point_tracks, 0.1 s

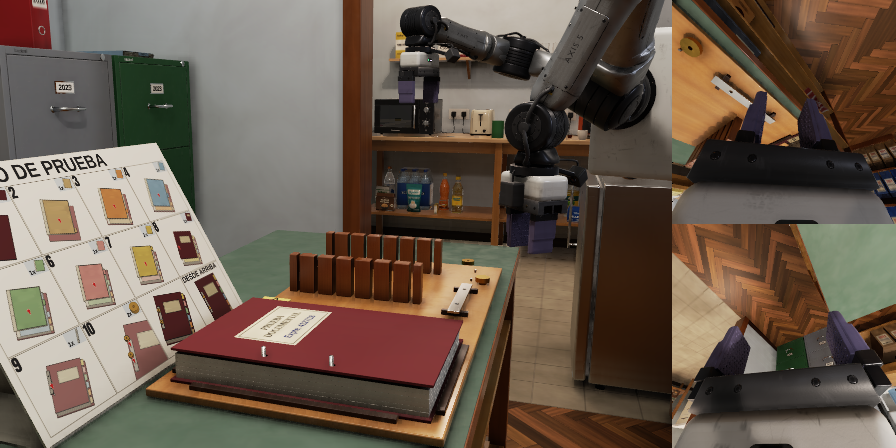R 198 -301 1537, 0 98 20, -64 15 -76, 94. L 294 27 977, 0 98 20, 36 19 -91, 40. Base. Camera 340, 0 -98 -20
0: (419.2, 44.9, 1.513)
1: (430.5, 96.8, 1.580)
2: (404.8, 97.1, 1.494)
10: (533.5, 161.6, 0.953)
11: (541.4, 244.9, 0.950)
12: (516.2, 236.6, 1.005)
base: (0.000, 0.000, 0.000)

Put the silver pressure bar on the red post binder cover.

0: (419.0, 44.7, 1.513)
1: (430.3, 96.7, 1.580)
2: (404.6, 96.9, 1.493)
10: (533.0, 161.5, 0.953)
11: (541.0, 244.7, 0.950)
12: (515.8, 236.5, 1.004)
base: (0.046, 0.018, 0.083)
